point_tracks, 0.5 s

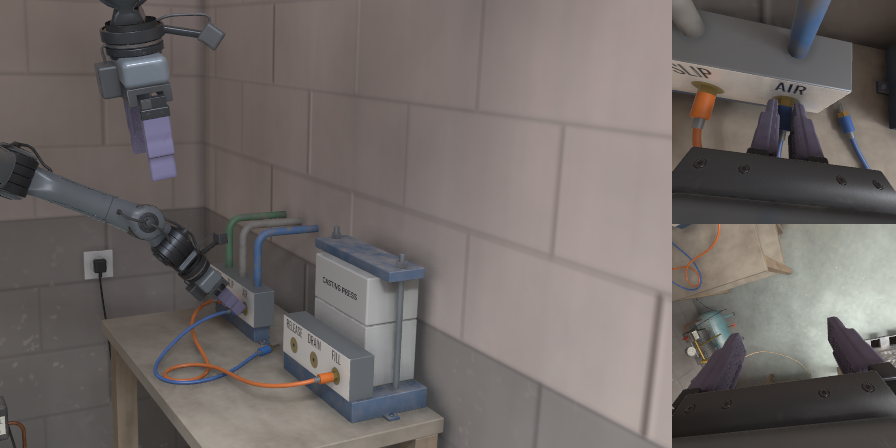R -216 -82 963, 6 90 43, 40 37 -84, 94. L -223 182 1814, 59 65 49, 48 20 -85, 16. Base. Camera 648, 3 -98 -21
0: (135.1, 52.8, 0.912)
1: (141.8, 140.1, 1.011)
2: (162.8, 168.8, 0.915)
10: (198.7, 271.6, 1.756)
11: (237.9, 307.4, 1.799)
12: (231.7, 302.7, 1.830)
base: (0.000, 0.000, 0.000)

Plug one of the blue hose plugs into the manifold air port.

0: (134.8, 52.8, 0.912)
1: (141.5, 140.1, 1.011)
2: (162.4, 168.8, 0.915)
10: (197.9, 271.3, 1.755)
11: (238.6, 308.1, 1.791)
12: (229.9, 301.5, 1.835)
base: (0.000, 0.000, 0.001)
